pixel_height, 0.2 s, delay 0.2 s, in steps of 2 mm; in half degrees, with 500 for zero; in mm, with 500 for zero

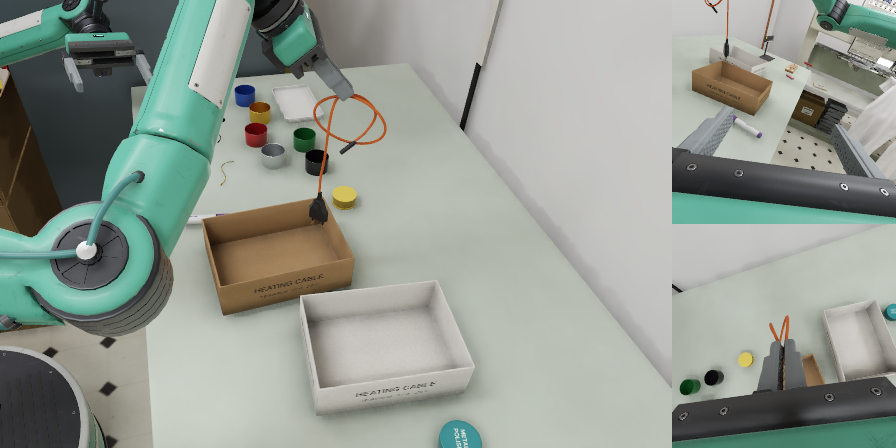R 32 367 657, 64 76 8, 13 -1 -99, 4. L -366 507 886, 49 16 -86, -85 -15 -51, 110. Camera 1457, 4 69 73, 100 -6 0

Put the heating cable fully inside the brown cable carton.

R317078541500500500496 L114080475500500500500
